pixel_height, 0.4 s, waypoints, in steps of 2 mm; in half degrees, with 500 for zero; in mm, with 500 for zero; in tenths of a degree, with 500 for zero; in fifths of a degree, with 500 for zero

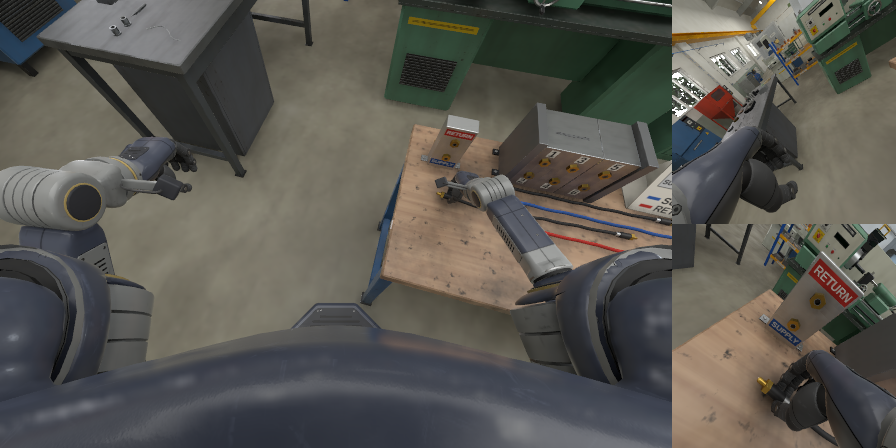R 366 695 405, 0 100 0, 27 0 96, 11, tips 16 32 125, 21 61 126, 4 57 125, -12 55 122, -28 55 109. L -298 424 293, 1 98 20, 0 20 -98, 25, tips 15 -27 124, 21 -67 125, 5 -67 125, -12 -68 121, -27 -70 109. Base. Head 0 66. Camera 1576, 0 91 41, 100 0 0

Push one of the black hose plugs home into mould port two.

R504205447500503501489t502525491i500487495m500493496r499497500l500500499 L187176576500500500501t500500500i500500500m500500500r500500500l500501501 B500500500 E500500
